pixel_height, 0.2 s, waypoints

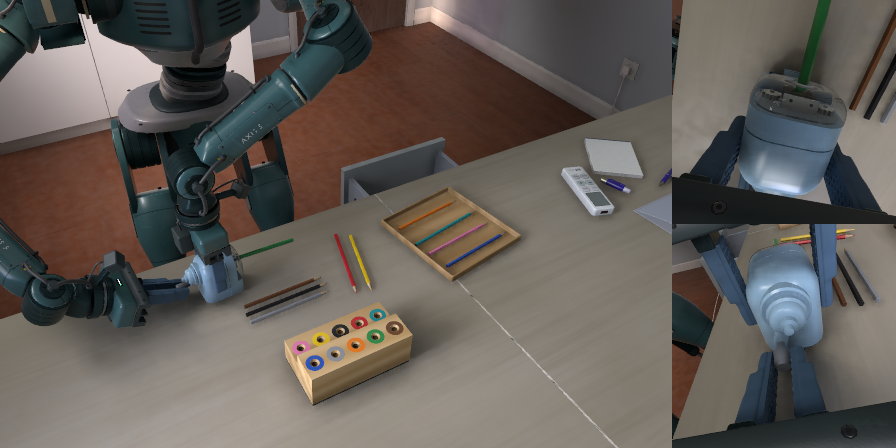R -270 733 683, 76 42 50, 54 1 -84, 14. L -214 714 706, 2 100 0, 55 -1 -84, 61. Base. Camera 762, 0 65 76, 100 0 0

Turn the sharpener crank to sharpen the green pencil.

R171271058500499500498 L212273044500500500483 B500500500
